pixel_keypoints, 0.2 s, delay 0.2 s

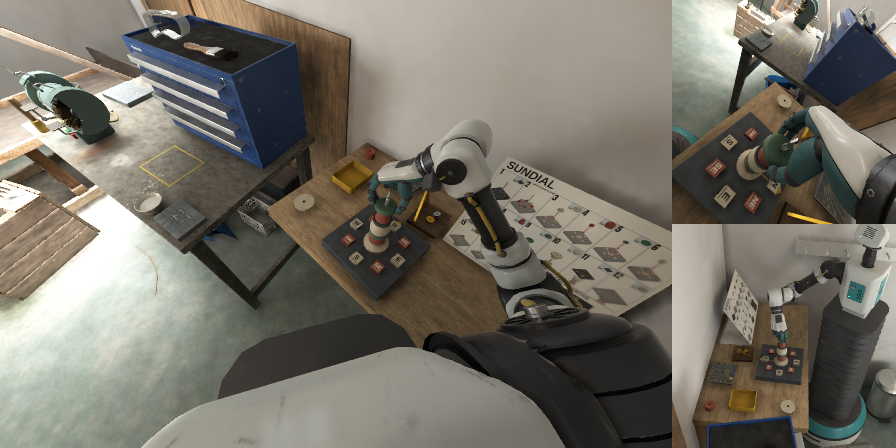R 126 -51 583, -4 64 77, -84 -44 32, 50, tips 15 11 124, 24 77 126, 6 76 125, -10 43 55, -22 42 51. Base. Camera 679, 0 -57 -82

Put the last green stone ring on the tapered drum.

R559414515557478517538465509t501515498i499492499m500493499r500500500l500500500 B500500500
